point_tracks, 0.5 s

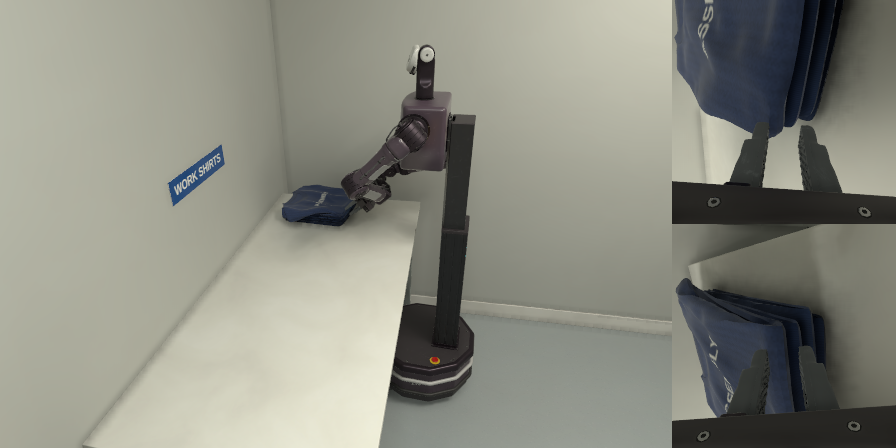R 133 -177 2502, -70 50 51, 66 73 18, 24. L 67 -68 2302, -70 50 51, 65 73 18, 24. Base. Camera 1909, -4 -88 -47
0: (376.7, 177.5, 2.441)
1: (357.3, 186.8, 2.498)
2: (362.6, 192.9, 2.506)
10: (366.5, 196.3, 2.241)
11: (351.5, 212.4, 2.306)
12: (345.7, 205.8, 2.298)
base: (0.000, 0.000, 0.000)

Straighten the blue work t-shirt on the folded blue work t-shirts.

0: (379.0, 170.0, 2.419)
1: (360.2, 181.3, 2.476)
2: (366.1, 186.8, 2.486)
10: (367.7, 186.6, 2.213)
11: (354.4, 204.9, 2.278)
12: (347.9, 198.7, 2.272)
